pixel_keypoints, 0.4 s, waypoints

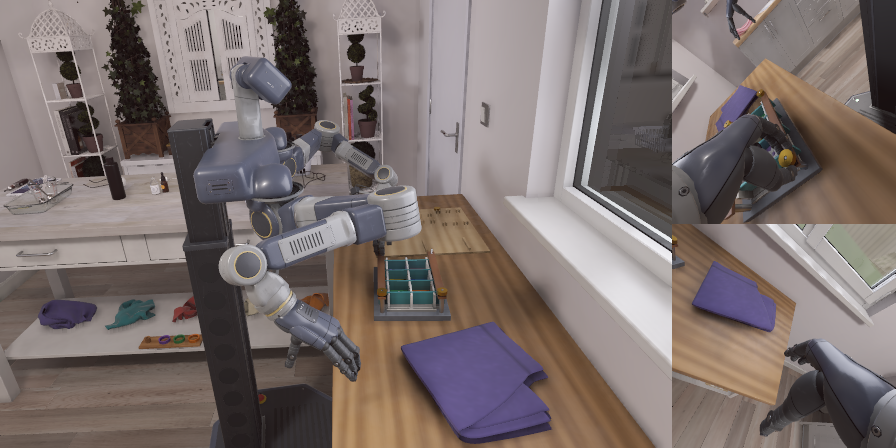R -26 251 817, 6 92 40, 99 1 -15, 96, tips 15 -12 123, 21 106 124, 4 106 125, -13 107 122, -28 104 102. L 143 80 1462, 5 93 36, 16 -36 92, 23, tips 16 -27 125, 24 -66 125, 6 -65 126, -10 -40 66, -21 -39 59. Base. Camera 755, -5 -92 -40

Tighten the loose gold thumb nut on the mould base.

R480623500 L543484499545534492540538509t503465485i497518494m500516492r500500496l501499497 B500500500
